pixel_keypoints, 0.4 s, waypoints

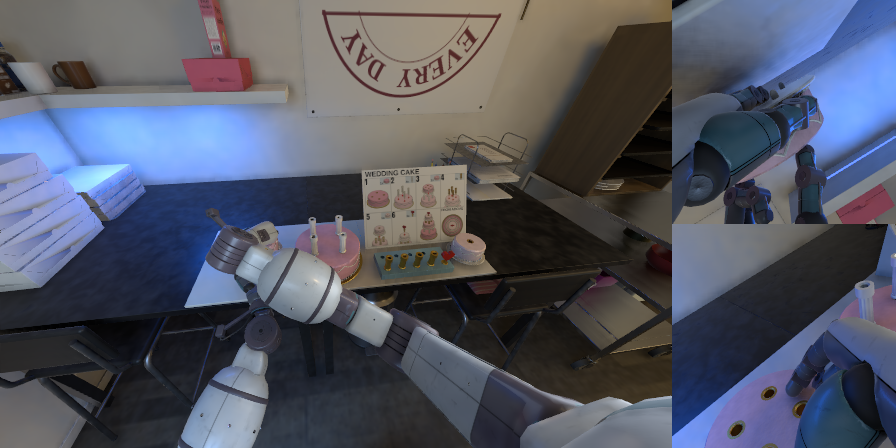R -274 51 733, -56 24 79, 72 -33 61, 49, tips 21 11 153, 21 105 155, 9 55 93. L -269 73 679, -20 -98 -1, 19 -3 -98, 59, tips 89 -108 107, 47 -180 115, 8 -196 118. Base. Head -18 37. Camera 1474, 0 -79 -61

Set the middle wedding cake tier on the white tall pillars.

R426506466406520476422509468t497503500i500500500m500500500 L417585489406530476410525458t500501500i501505507m500498495 B500500500 E500500
